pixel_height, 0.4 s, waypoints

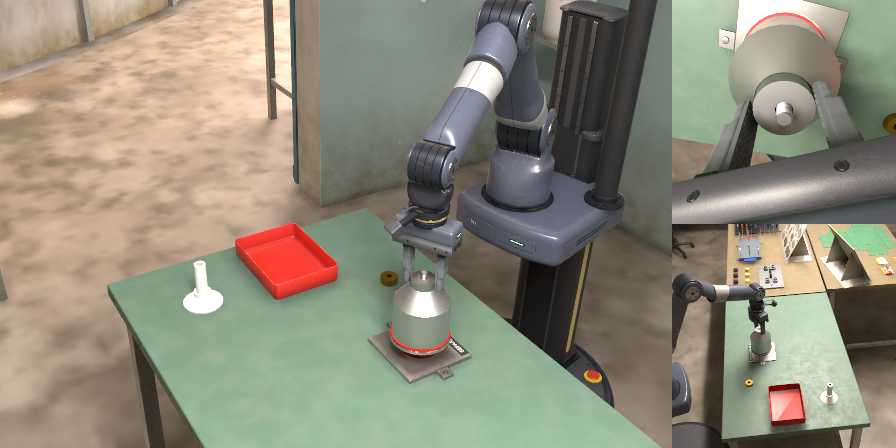R 158 828 1185, 0 100 -1, -87 0 50, 48. Camera 990, 0 52 86, 100 0 0

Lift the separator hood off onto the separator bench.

R423275167500500500486
